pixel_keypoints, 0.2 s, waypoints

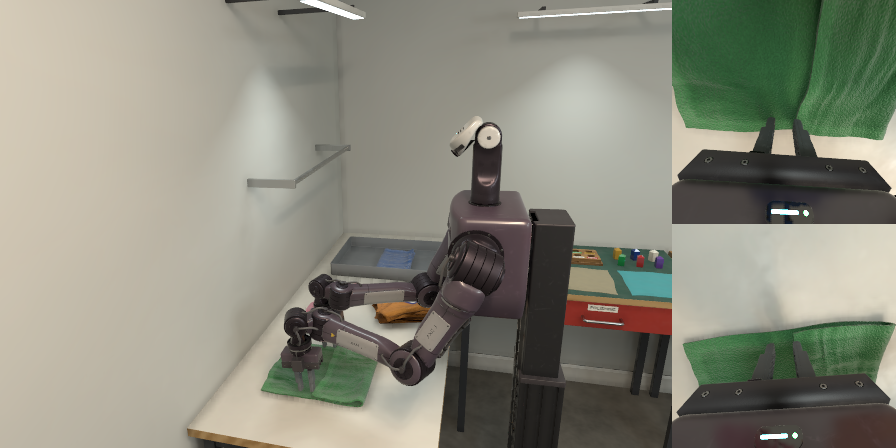R -21 400 1635, 12 95 28, 96 -4 -28, 25. L -86 472 1420, 12 95 28, 96 -4 -28, 25. Base. Camera 1713, -4 -95 -31

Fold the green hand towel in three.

R481618500477666501493667500 L457675500470729500453727501 B500500500
